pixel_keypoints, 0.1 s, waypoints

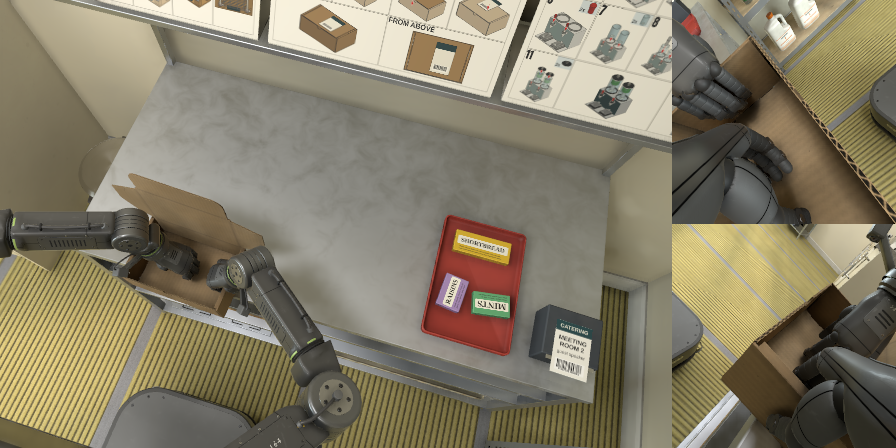R -240 149 1100, 10 41 91, -97 -16 18, 4, tips 13 31 102, 17 48 103, 4 48 102, -10 53 101, -23 51 92. L -372 109 1126, -31 30 90, -92 -34 -20, 35, tips 13 -15 105, 18 -63 105, 3 -63 105, -11 -64 102, -23 -65 91. Base. Camera 1829, 2 -39 -92

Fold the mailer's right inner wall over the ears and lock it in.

R391575498398598502390595497t503524488i500490496m500499500r500500500l500500500 L342553509326563506355577509t500500500i501477499m500500500r500501500 B499500500
